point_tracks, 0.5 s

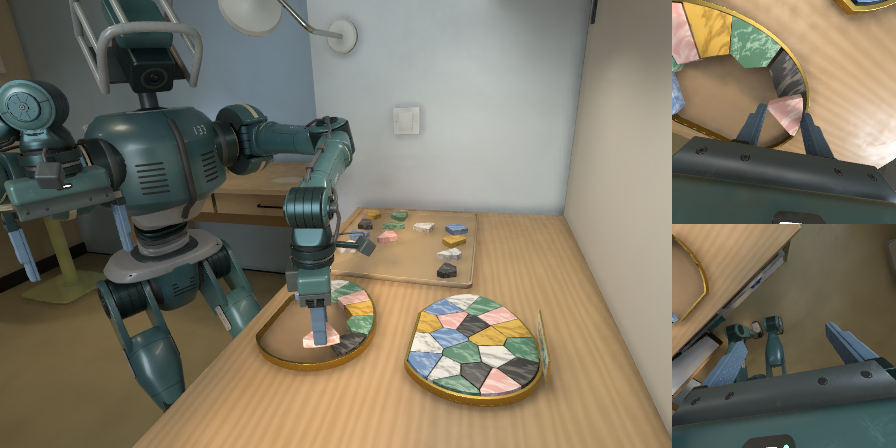R -364 46 575, 7 94 35, -71 29 -64, 110. L -26 170 663, 7 93 35, 1 35 -94, 48. Base. Camera 444, -7 -94 -35
0: (55.7, 173.4, 0.533)
1: (128.8, 240.6, 0.617)
2: (27.5, 271.7, 0.533)
10: (313.2, 260.5, 0.621)
11: (319.2, 338.4, 0.631)
12: (320.0, 314.0, 0.695)
base: (0.000, 0.000, 0.000)

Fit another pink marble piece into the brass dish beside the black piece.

0: (55.6, 173.0, 0.533)
1: (128.7, 240.2, 0.617)
2: (27.4, 271.3, 0.533)
10: (310.7, 267.2, 0.616)
11: (316.8, 345.0, 0.627)
12: (318.0, 321.3, 0.688)
